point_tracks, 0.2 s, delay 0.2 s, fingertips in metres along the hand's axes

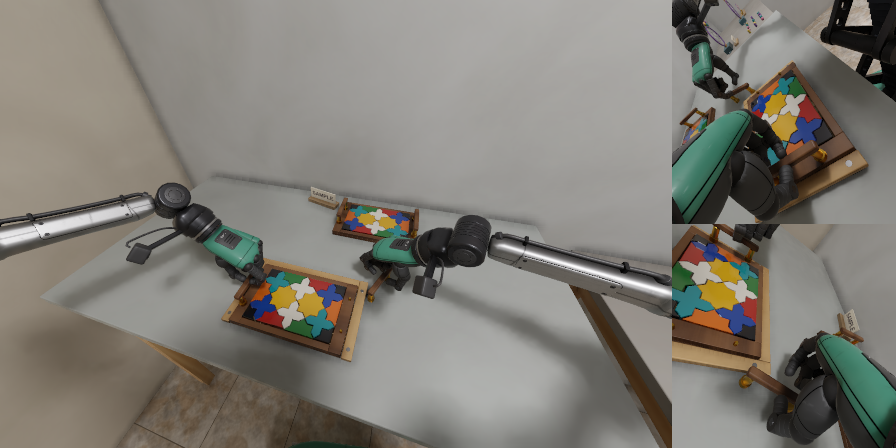R 102 124 509, -5 72 69, -77 -47 43, 14, tips 17 26 106, 17 67 107, 6 44 74, -10 40 66, -22 39 59. L -189 129 498, 7 75 66, -96 -13 25, 3, tips 18 -33 107, 18 -57 109, 7 -45 62, -10 -43 56, -22 -42 51. Base. Head 6 33. Camera 467, -2 -75 -66
0: (391.3, 242.8, 0.426)
1: (386.2, 282.0, 0.502)
2: (373.4, 273.4, 0.516)
3 thumb: (0.017, 0.026, 0.106)
4 index: (0.017, 0.067, 0.107)
5 middle: (0.006, 0.044, 0.074)
6 ring: (-0.010, 0.040, 0.066)
7 little: (-0.022, 0.039, 0.059)
10: (229.6, 243.6, 0.420)
11: (245.4, 279.9, 0.501)
12: (254.3, 281.9, 0.496)
13 thumb: (0.018, -0.033, 0.107)
14 index: (0.018, -0.057, 0.109)
15 middle: (0.007, -0.045, 0.062)
16 ring: (-0.010, -0.043, 0.056)
17 little: (-0.022, -0.042, 0.051)
base: (0.000, 0.000, 0.000)
head: (0.105, 0.574)

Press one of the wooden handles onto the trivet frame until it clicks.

0: (390.4, 246.2, 0.433)
1: (384.3, 283.6, 0.510)
2: (374.0, 276.7, 0.522)
3 thumb: (0.017, 0.031, 0.106)
4 index: (0.017, 0.063, 0.107)
5 middle: (0.006, 0.044, 0.075)
6 ring: (-0.010, 0.040, 0.067)
7 little: (-0.021, 0.039, 0.059)
10: (229.2, 241.8, 0.416)
11: (243.8, 278.4, 0.498)
12: (255.4, 281.0, 0.491)
13 thumb: (0.018, -0.028, 0.107)
14 index: (0.018, -0.063, 0.109)
15 middle: (0.007, -0.045, 0.064)
16 ring: (-0.010, -0.043, 0.057)
17 little: (-0.021, -0.041, 0.052)
head: (0.104, 0.575)
